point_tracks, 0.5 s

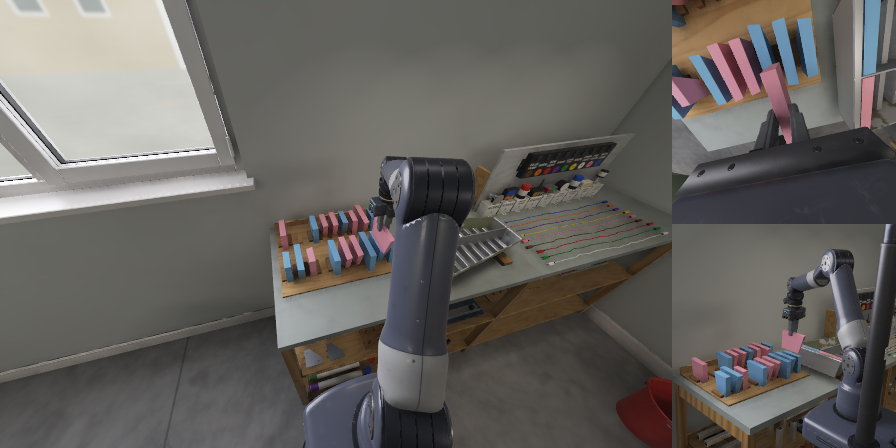R 167 10 791, -1 75 66, 96 -17 21, 18. Base. Camera 760, 0 -76 -65
0: (387.8, 197.7, 0.712)
1: (377.3, 226.7, 0.787)
2: (387.2, 224.8, 0.795)
base: (0.000, 0.000, 0.000)

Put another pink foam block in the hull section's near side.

0: (435.1, 199.2, 0.705)
1: (420.4, 228.4, 0.781)
2: (429.5, 226.5, 0.788)
